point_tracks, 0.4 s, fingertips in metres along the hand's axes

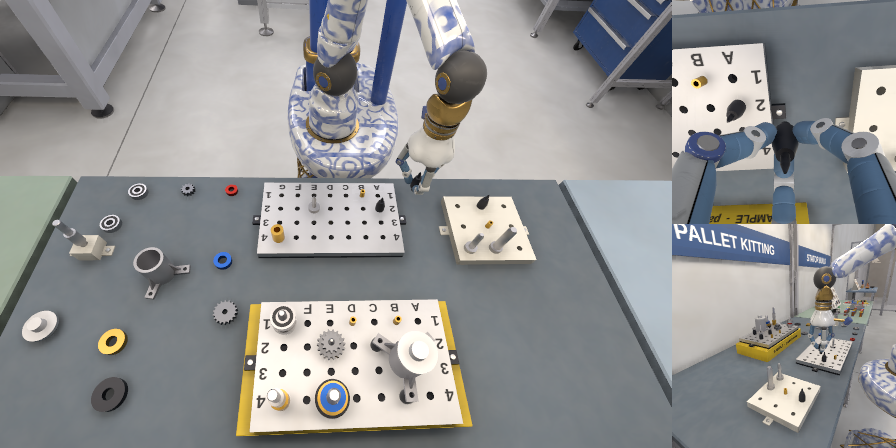R 177 -93 707, -6 52 85, 85 47 -24, 16, tips 0 -15 146, 15 8 146, -13 7 146. Base. Camera 1525, 5 -53 -85
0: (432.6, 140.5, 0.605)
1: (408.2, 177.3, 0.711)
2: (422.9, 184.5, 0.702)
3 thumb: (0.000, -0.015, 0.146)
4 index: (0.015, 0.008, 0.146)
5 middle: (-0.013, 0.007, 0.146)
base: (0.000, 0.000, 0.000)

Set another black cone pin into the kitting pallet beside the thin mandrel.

0: (382.4, 144.2, 0.604)
1: (367.9, 181.6, 0.708)
2: (376.2, 186.0, 0.703)
3 thumb: (0.000, 0.001, 0.137)
4 index: (-0.006, -0.004, 0.133)
5 middle: (0.008, -0.005, 0.132)
